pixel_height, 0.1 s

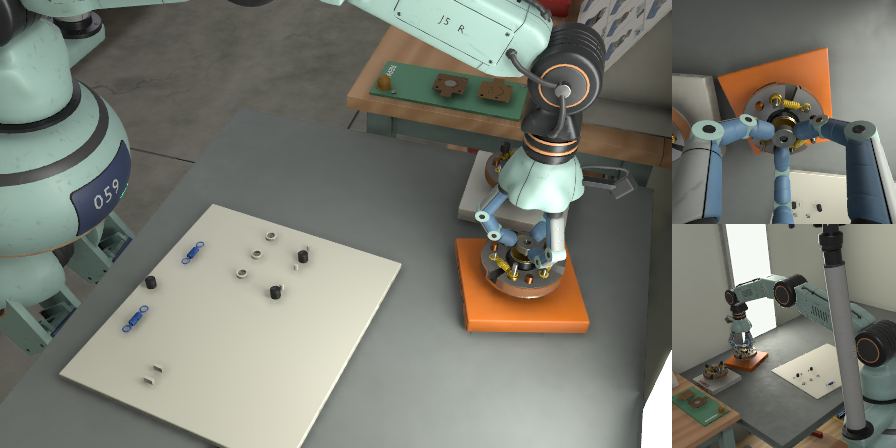R 235 641 667, 0 100 -1, -71 -1 -71, 25, tips 0 -20 132, 18 10 132, -19 8 132. Base. Camera 717, 0 67 74, 100 0 0

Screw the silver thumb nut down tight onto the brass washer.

R525246076500445500499t500500500i500500500m500500500 B500500500
